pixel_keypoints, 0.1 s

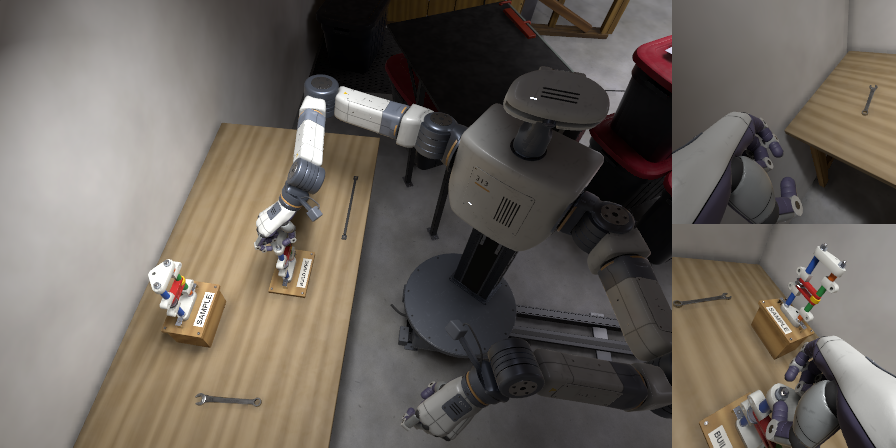R -151 63 1126, 5 68 73, -92 31 -23, 14, tips 17 27 107, 17 67 108, 7 44 74, -10 40 66, -21 39 59. L 153 343 822, -24 33 91, 71 -58 40, 14, tips 17 -26 107, 17 -68 108, 6 -43 74, -10 -40 66, -22 -39 60. Base. Camera 1157, -4 -56 -83

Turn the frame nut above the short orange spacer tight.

R434475486450520489432528486t499492501i499508500m500500500r500500500l500500500 L609771500t500500500i500500500m500500500r500500500l500500500 B500500500
